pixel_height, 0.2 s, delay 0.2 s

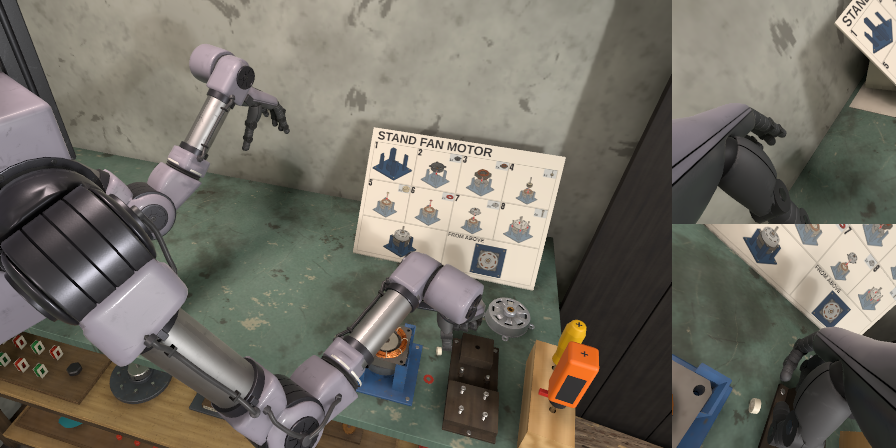R 236 773 581, 7 99 -15, 38 11 92, 13, tips 15 27 108, 23 66 109, 5 44 74, -11 40 66, -27 38 60. L -155 575 1001, 0 100 0, -66 0 -75, 96, tips 15 12 123, 26 -105 124, 5 -106 125, -16 -106 122, -40 -102 103. Base. Camera 810, 1 64 77, 100 -2 0

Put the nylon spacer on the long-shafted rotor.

R446341014511471494501t500500500i500500500m500500500r500500500l500500500 L264135236 B500500500
